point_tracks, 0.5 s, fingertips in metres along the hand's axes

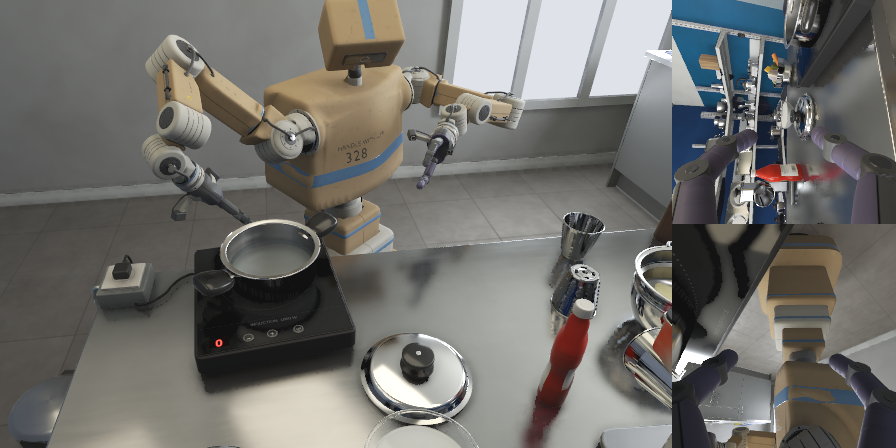R -231 -25 1117, 39 43 82, -71 -42 56, 86, tips 0 -52 146, 0 51 146. L 200 -116 1125, -44 64 -63, -7 67 73, 50, tips 0 34 146, 0 -33 147. Camera 715, 0 -83 -56
0: (200.5, 185.8, 1.019)
1: (247.2, 221.7, 1.087)
2: (219.2, 202.6, 1.146)
3 thumb: (0.000, -0.052, 0.146)
4 index: (0.000, 0.051, 0.146)
10: (439.2, 143.5, 1.200)
11: (419.9, 183.2, 1.150)
12: (426.2, 160.1, 1.099)
13 thumb: (0.000, 0.034, 0.146)
14 index: (0.000, -0.033, 0.147)

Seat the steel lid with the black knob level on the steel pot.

0: (234.5, 193.7, 1.082)
1: (277.7, 225.2, 1.152)
2: (249.2, 206.8, 1.210)
4 index: (0.000, 0.052, 0.146)
10: (439.2, 143.6, 1.200)
11: (420.0, 183.4, 1.150)
12: (426.2, 160.2, 1.099)
